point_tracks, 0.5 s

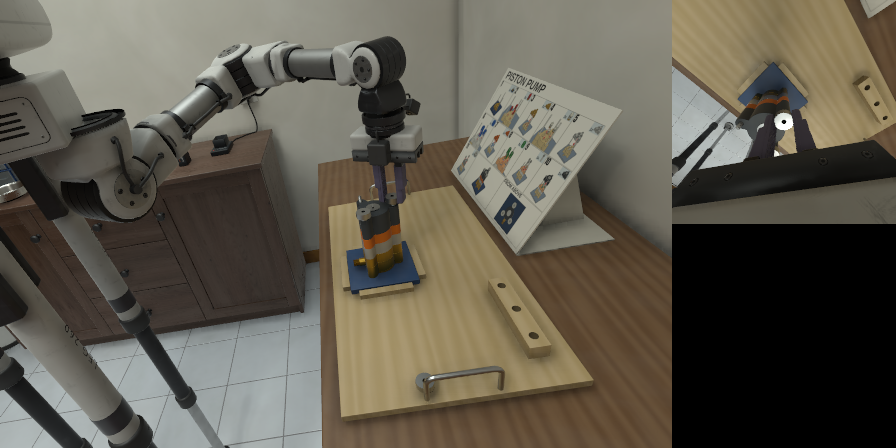R 101 -53 680, 17 84 52, 88 10 -46, 23. Base. Camera 504, -17 -84 -52
0: (384.1, 129.4, 0.618)
1: (379.8, 193.0, 0.690)
2: (402.6, 194.6, 0.670)
base: (0.000, 0.000, 0.000)

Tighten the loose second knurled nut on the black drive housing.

0: (384.2, 128.7, 0.618)
1: (390.7, 190.6, 0.688)
2: (391.2, 195.9, 0.671)
